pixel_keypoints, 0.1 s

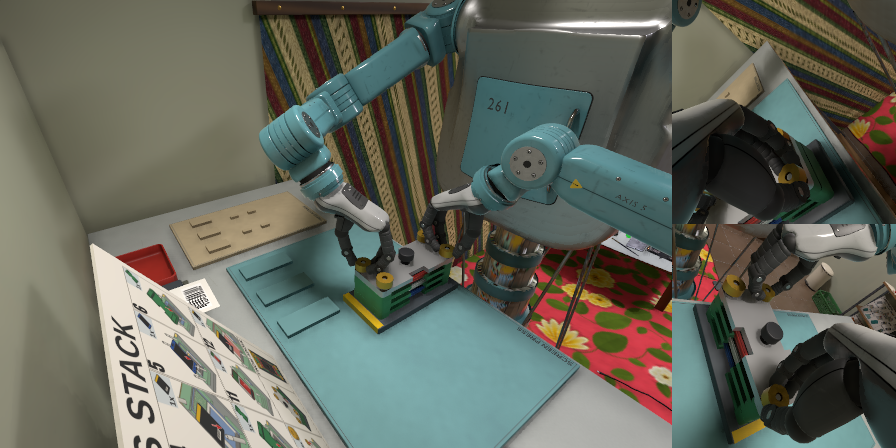R 41 60 569, -1 85 52, 95 18 -27, 17, tips 16 33 123, 23 65 125, 6 65 124. L 192 40 601, 0 86 51, 63 39 -67, 17, tips 17 -31 124, 23 -62 124, 6 -63 124. Base. Camera 443, 0 -86 -52

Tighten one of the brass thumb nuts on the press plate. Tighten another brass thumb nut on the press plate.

R529453501520548503530557496t502523491i498489497m500489496 L623437499613538506607528495t500478492i499511497m500510496 B500500500
